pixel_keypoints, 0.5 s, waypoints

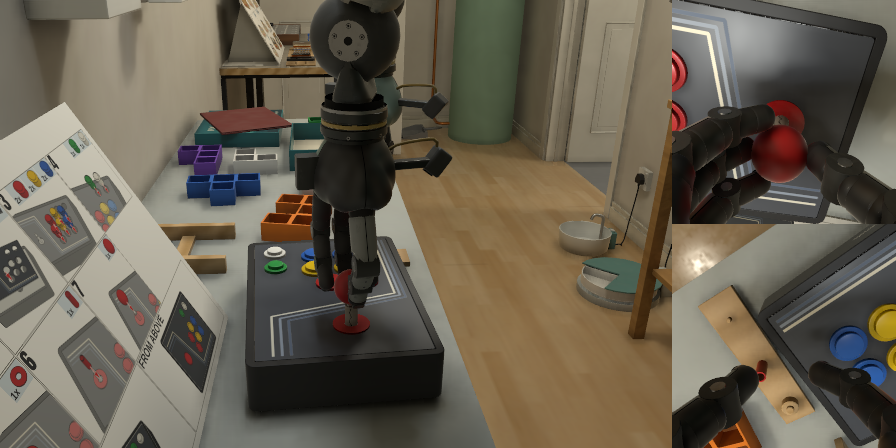R 43 -45 828, 1 92 39, -41 36 -84, 30, tips 0 -25 145, 23 103 129, 0 23 147, -23 103 129. L 16 56 638, 0 92 38, 21 37 -90, 29, tips 0 21 144, 23 -15 145, 0 -25 148, -23 -15 145. Base. Camera 404, -1 -92 -38

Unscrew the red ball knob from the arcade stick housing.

R533307500540437502525457498t500500500i500500500m500500500r500500500 L519408503534587526503577479t500491497i500500500m500512497r500499500 B500500500
